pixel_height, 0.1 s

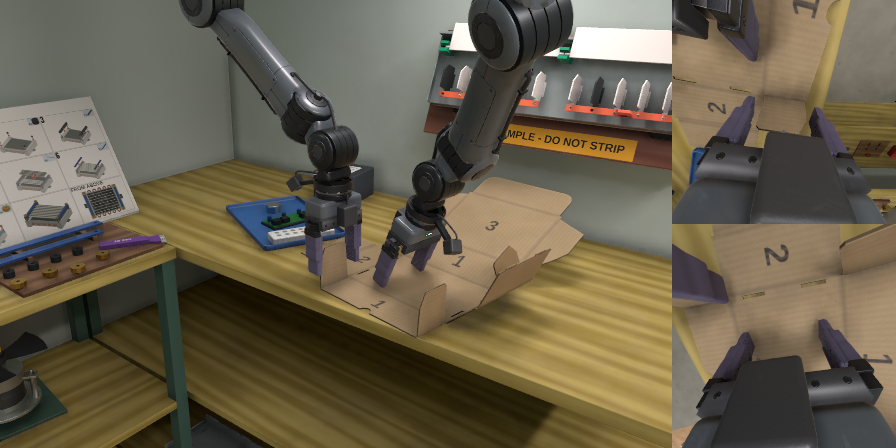R 119 493 1074, -25 93 28, 74 0 67, 94. L -4 466 1057, 1 100 -1, -74 0 -67, 80. Base. Camera 512, 0 35 94, 100 0 0

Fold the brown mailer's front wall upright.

R399274008500500500501 L335260042500500500500
